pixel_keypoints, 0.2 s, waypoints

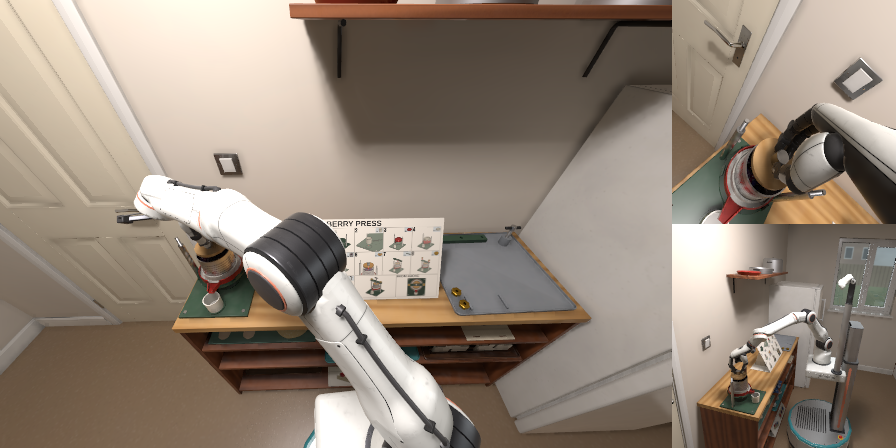R -425 53 776, 1 75 66, -20 -64 74, 16, tips 22 49 175, 34 88 177, 8 86 177, -14 61 79, -31 59 72. Base. Camera 774, 0 -76 -65

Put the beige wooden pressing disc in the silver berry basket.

R358484499372529506374522492t506537484i497476491m500483493r499500500l501500500 B500500500
